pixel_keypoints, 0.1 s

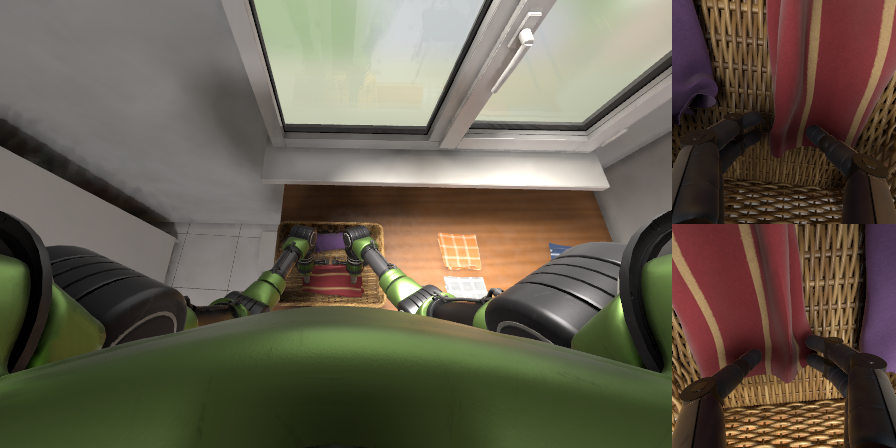R 69 187 1039, 0 33 94, 1 -94 33, 48, tips 0 -33 145, 12 32 147, -12 32 147. L -111 185 1039, 0 33 94, -1 94 -33, 48, tips 0 33 145, 12 -32 146, -12 -32 147. Base. Head 0 69. Camera 1071, 0 -36 -93

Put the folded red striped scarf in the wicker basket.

R518556502516579499515551504t500499501i500500500m500500500 L469556502472579500473550504t500500500i500499500m500499500
